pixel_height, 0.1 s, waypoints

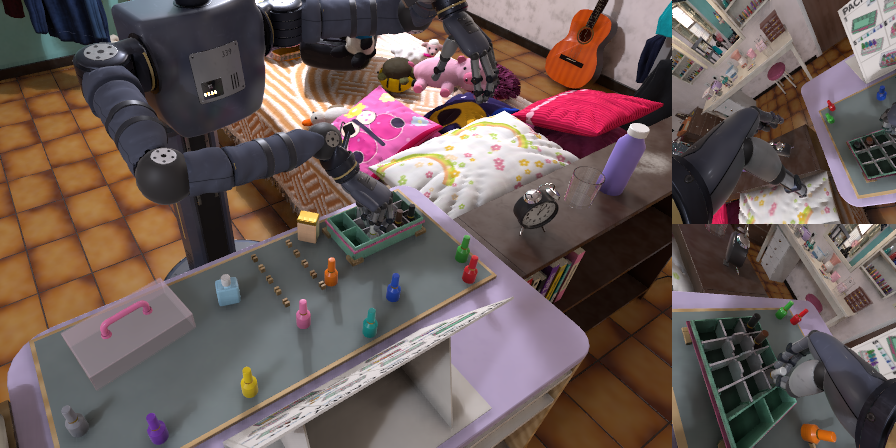R 101 748 808, 4 100 -3, 94 -5 -34, 6, tips 15 36 125, 24 57 126, 6 58 125, -10 43 58, -21 41 53. L 263 492 948, 0 100 0, -67 0 74, 96, tips 15 12 123, 21 -106 124, 4 -106 125, -13 -107 122, -28 -104 102. Base. Camera 831, 2 68 73, 100 -3 0

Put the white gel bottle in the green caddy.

R372221083500500500503t500498500i500502500m500502500r500500500l500500500 L457085338 B500500500
